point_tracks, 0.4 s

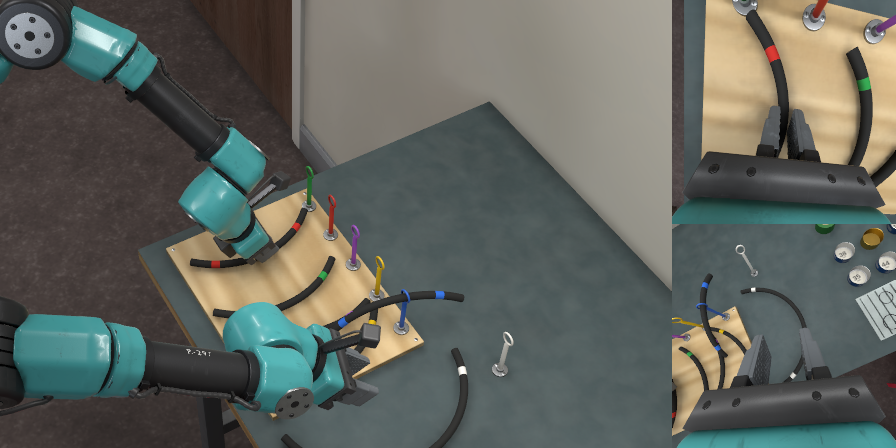R 31 213 1532, 66 34 67, 23 76 -61, 38. L -123 39 1896, 37 39 84, 50 68 -53, 13. Camera 2328, 3 -64 -77
0: (297.6, 356.3, 1.452)
1: (352.6, 361.4, 1.550)
2: (362.8, 397.1, 1.515)
10: (230.6, 218.6, 1.794)
11: (267.1, 253.2, 1.887)
12: (257.8, 239.5, 1.905)

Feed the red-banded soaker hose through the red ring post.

0: (297.6, 356.2, 1.452)
1: (352.5, 361.3, 1.550)
2: (362.8, 397.0, 1.515)
10: (229.4, 218.3, 1.792)
11: (264.1, 250.2, 1.888)
12: (258.6, 242.0, 1.899)
